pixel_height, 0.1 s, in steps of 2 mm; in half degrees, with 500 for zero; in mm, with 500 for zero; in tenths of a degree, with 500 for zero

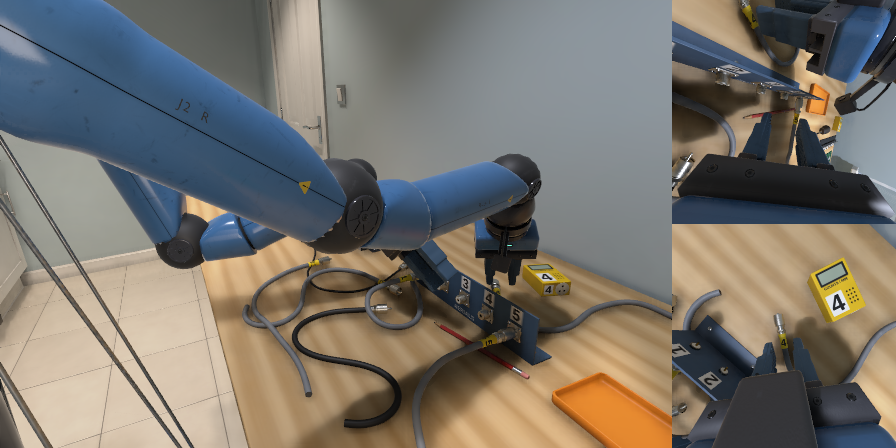R 284 357 665, 15 91 38, 97 -5 -26, 27. L 156 318 598, 58 66 -48, 28 -72 -64, 36. Base. Camera 1262, -2 34 94, 100 5 0

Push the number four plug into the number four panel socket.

R499284443500500500500 L439276472
